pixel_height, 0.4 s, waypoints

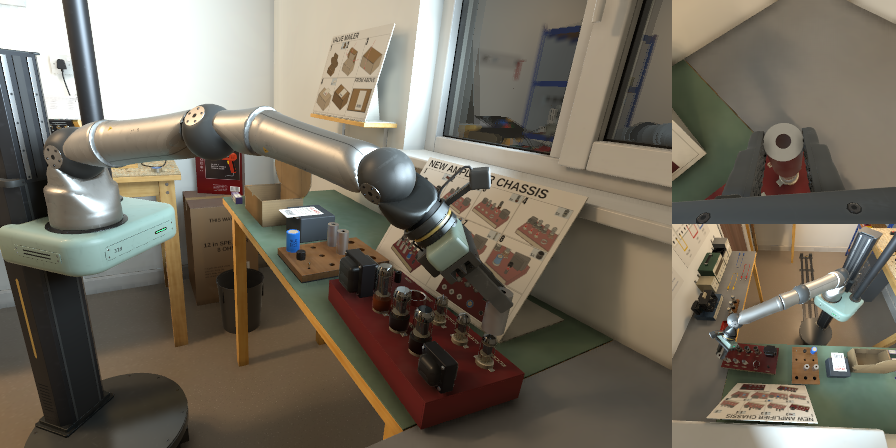R 236 246 450, 74 66 -17, -22 0 -97, 29. Base. Camera 411, 2 33 94, 100 -6 0

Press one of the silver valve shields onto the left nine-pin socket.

R494307143500500500472 B500500500
